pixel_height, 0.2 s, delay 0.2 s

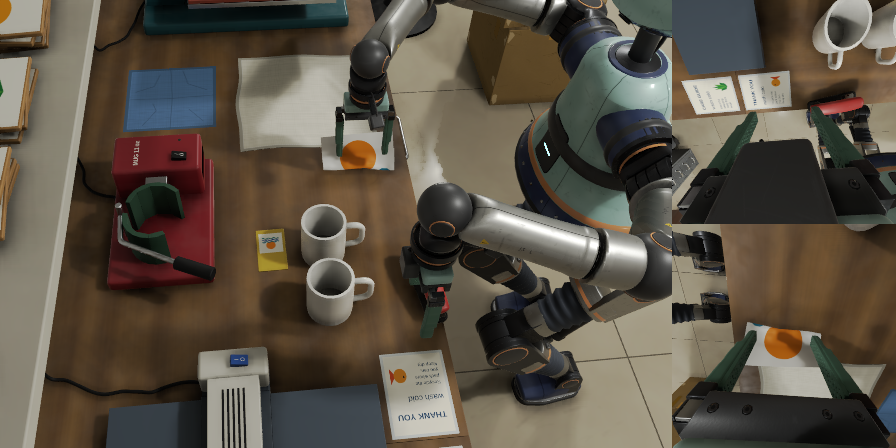R 82 1033 968, 0 100 0, -100 0 -9, 80. L 153 906 535, 0 100 0, -11 0 99, 80. Camera 1105, 2 80 60, 100 -3 0

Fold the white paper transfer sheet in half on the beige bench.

R367152038500502501500
